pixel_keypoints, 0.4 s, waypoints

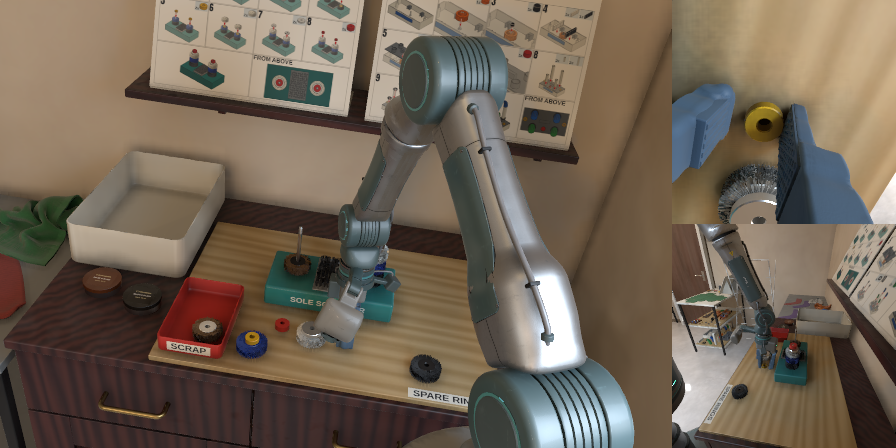R 18 222 1205, -12 88 45, -11 44 -89, 35. Camera 855, 11 -84 -54

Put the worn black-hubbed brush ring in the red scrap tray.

R517585493510651495507680490
